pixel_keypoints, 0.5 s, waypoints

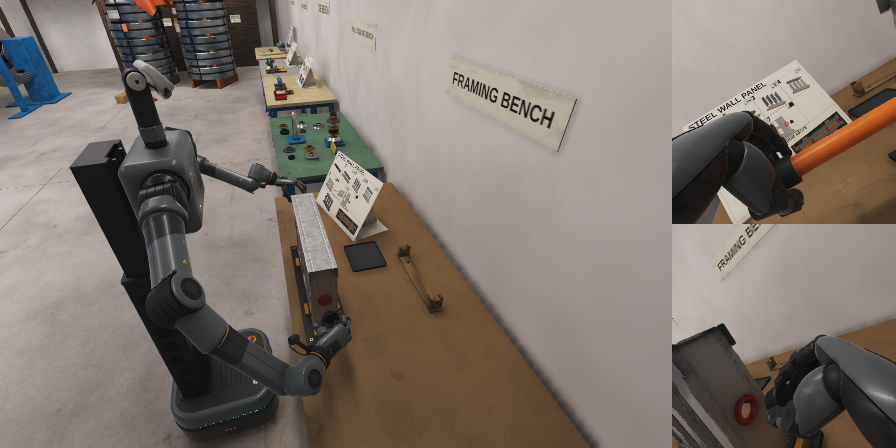R -17 278 1012, -18 -24 95, 94 -31 10, 24, tips 17 25 123, 25 66 125, 6 66 124, -14 43 56. L -179 -122 1629, 43 79 44, -89 45 7, 39, tips 17 -18 124, 26 -74 125, 6 -74 125, -15 -75 121. Base. Camera 984, -3 -82 -57

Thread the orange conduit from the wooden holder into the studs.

R501673500488642501498636499t504530489i499482494m500486494r500500500 L449428500458462500465458500t500497500i500508499m500508500r501511500 B500500500
